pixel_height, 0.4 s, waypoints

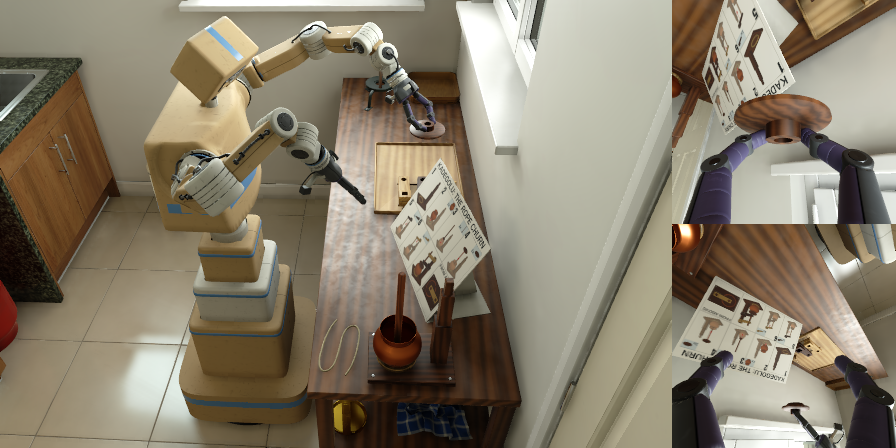R -2 889 1165, 39 85 36, -68 0 74, 115, tips 0 -66 146, 0 65 147. L 251 890 1478, 55 71 -44, 62 0 79, 32, tips 0 24 146, 0 -24 147. Base. Camera 1273, -2 65 76, 100 3 0

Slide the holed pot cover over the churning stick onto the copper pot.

R343187384499500500500t500500500i500501500 L426122382500500500485t500487496i500520494 B499468460
